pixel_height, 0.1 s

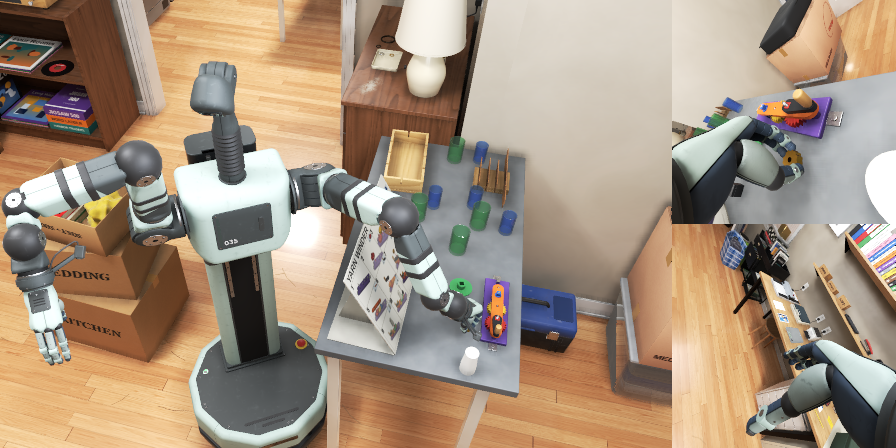R -518 976 657, 0 100 0, 33 0 -94, 81, tips 13 -10 103, 18 89 104, 3 90 105, -11 90 102. L 380 1334 942, 2 100 0, -70 1 -72, 17, tips 13 -23 104, 20 -51 105, 4 -54 105, -8 -34 50. Base. Camera 1382, 1 71 71, 100 -1 0

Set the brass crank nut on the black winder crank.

R063336406 L468324051500500500485t501480494i498510496m500511496r500500498 B500500500
